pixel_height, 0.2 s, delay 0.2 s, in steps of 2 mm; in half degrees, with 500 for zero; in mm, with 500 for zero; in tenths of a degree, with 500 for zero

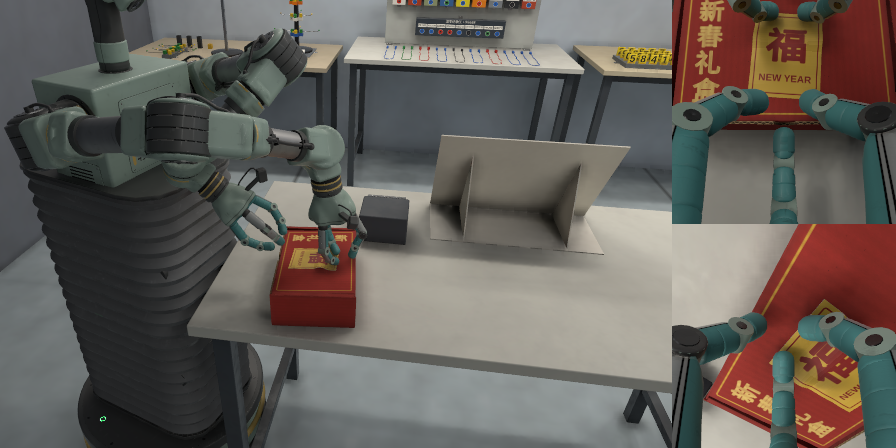R 15 596 899, 18 98 0, -98 18 3, 27, tips 0 -23 147, 17 11 146, -18 10 146. L -119 564 909, 72 69 -2, 32 -36 -88, 28, tips 0 22 147, 19 -11 146, -19 -11 147. Base. Camera 1469, 1 50 86, 100 -1 0

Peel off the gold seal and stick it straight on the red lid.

R339255434500500500513t500500500i510503503m493505503 L272236453500500501501t500500500i499501500m500500500 B500500500
